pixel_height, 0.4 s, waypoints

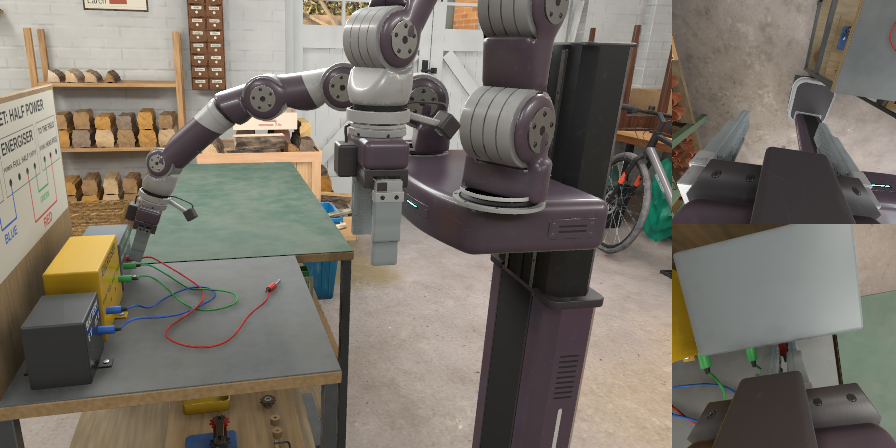R -446 458 1158, -34 94 -8, -22 0 98, 13. L 48 214 607, 0 100 0, -17 0 99, 94. Base. Camera 517, 1 31 95, 100 -2 0

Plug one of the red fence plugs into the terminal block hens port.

R134253060499500503487 L371237303 B501501500
